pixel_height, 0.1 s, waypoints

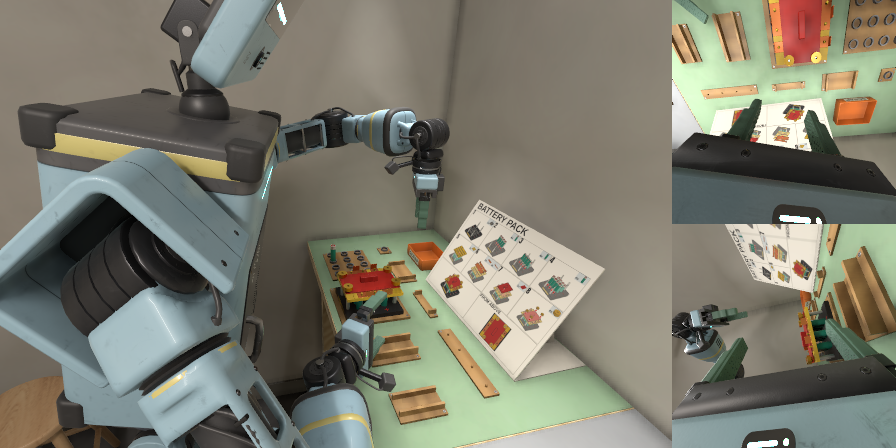R 95 504 635, 54 0 84, 1 100 -1, 110. L 214 350 840, 0 100 0, 12 0 99, 61. Base. Camera 633, 0 40 92, 100 0 0

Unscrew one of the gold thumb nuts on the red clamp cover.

R379318129499499500500 L404233224501509500489 B500500500
